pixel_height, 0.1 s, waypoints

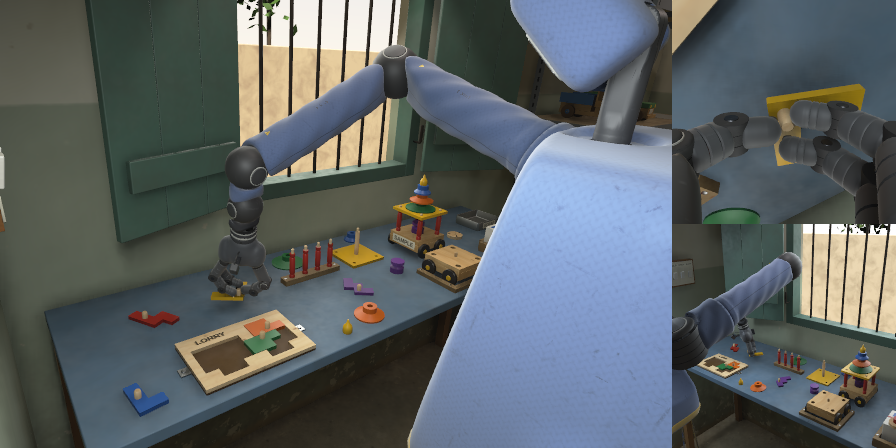R -213 580 996, -12 96 25, -98 -15 9, 2, tips 0 -14 158, 15 14 161, -15 7 159. Camera 619, 2 36 93, 100 -5 0

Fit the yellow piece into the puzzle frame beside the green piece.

R238294041499464500498t500503498i500495498m500501500
